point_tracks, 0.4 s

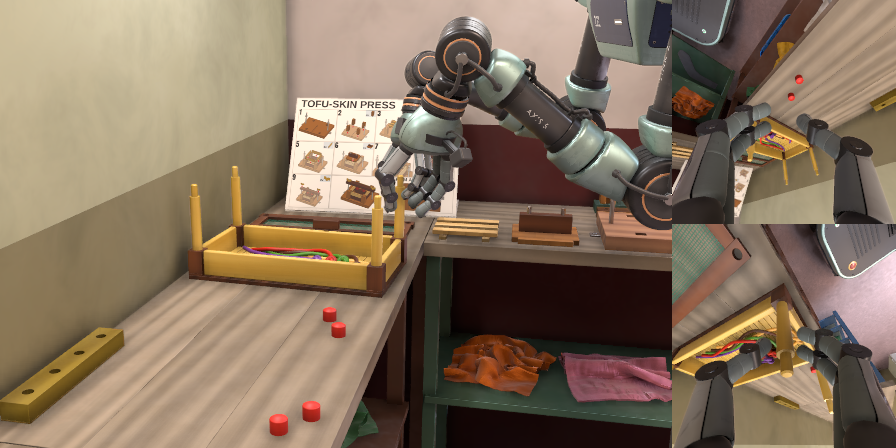R 124 -64 1534, -20 98 -1, 73 15 -67, 28, tips 0 -23 145, 12 22 147, -12 22 147. L 99 -31 1134, -27 82 51, -88 0 -47, 28, tips 0 23 145, 12 -22 147, -12 -22 146. Base. Camera 1278, 0 -97 -26
0: (412.3, 128.3, 1.534)
1: (389.9, 188.0, 1.550)
2: (409.4, 191.0, 1.518)
3: (0.000, -0.023, 0.145)
4: (0.012, 0.022, 0.147)
5: (-0.012, 0.022, 0.147)
10: (432.9, 127.0, 1.073)
11: (390.4, 201.0, 1.123)
12: (418.7, 201.5, 1.146)
13: (0.000, 0.023, 0.145)
14: (0.012, -0.022, 0.147)
15: (-0.012, -0.022, 0.146)
base: (0.000, 0.000, 0.000)

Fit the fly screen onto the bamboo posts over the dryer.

0: (412.8, 103.3, 1.522)
1: (390.3, 163.7, 1.538)
2: (409.9, 166.3, 1.506)
10: (432.8, 127.1, 1.073)
11: (390.3, 201.2, 1.123)
12: (418.7, 201.6, 1.146)
15: (-0.012, -0.022, 0.147)
